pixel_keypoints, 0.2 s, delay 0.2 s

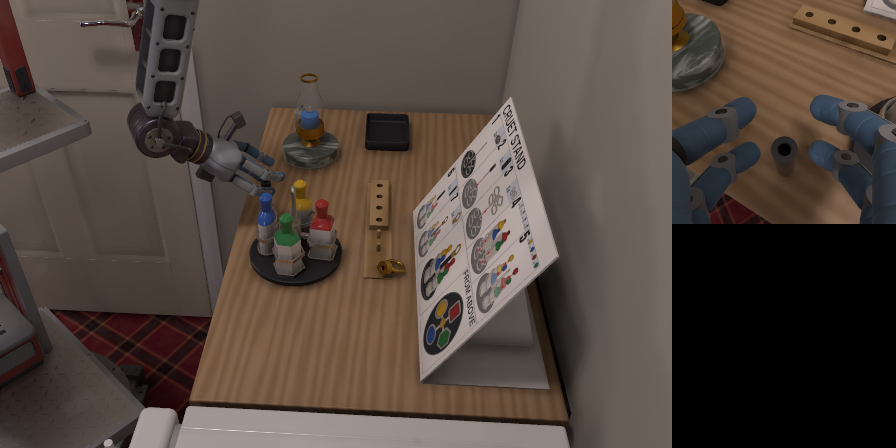R -131 -93 1309, 71 27 66, 44 56 -70, 36, tips 18 -26 146, 18 26 147, -18 26 147, -18 -26 147. Base. Camera 827, 0 -78 -62

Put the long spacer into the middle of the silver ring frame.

R382397501427418499437437502t500500500i500500500m500487501r500513501 B500500500
